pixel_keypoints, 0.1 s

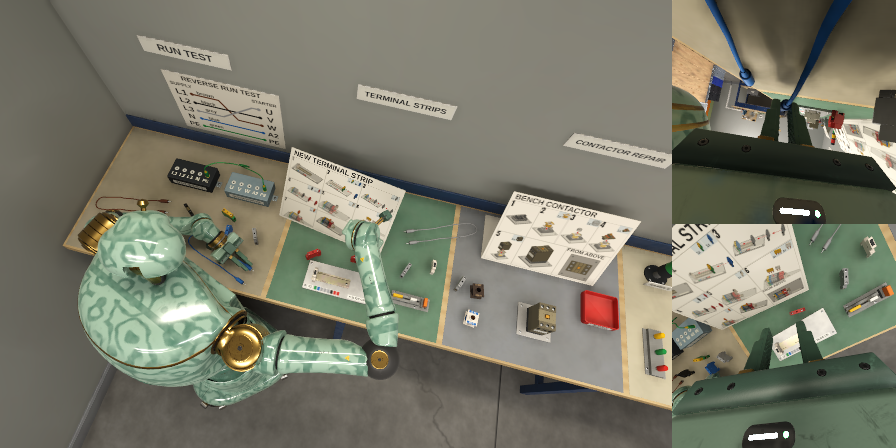R 80 42 1196, 6 5 100, 82 56 -8, 34. L -321 150 1431, 66 68 33, 57 -73 37, 12. Base. Camera 1415, 4 -41 -91

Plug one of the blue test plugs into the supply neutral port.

L384514472410545474407552478 B500500500
